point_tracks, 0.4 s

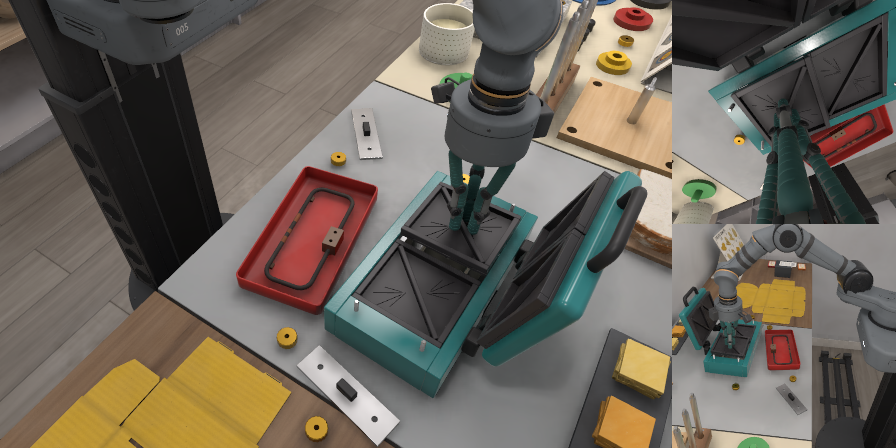R 183 -6 733, 0 68 73, -30 70 -65, 13. Base. Camera 647, 1 -64 -77
0: (481.6, 152.3, 0.645)
1: (466.1, 210.9, 0.743)
2: (462.8, 227.2, 0.722)
base: (0.000, 0.000, 0.000)

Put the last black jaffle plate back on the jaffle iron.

0: (478.5, 153.8, 0.651)
1: (463.7, 213.2, 0.748)
2: (461.0, 226.6, 0.730)
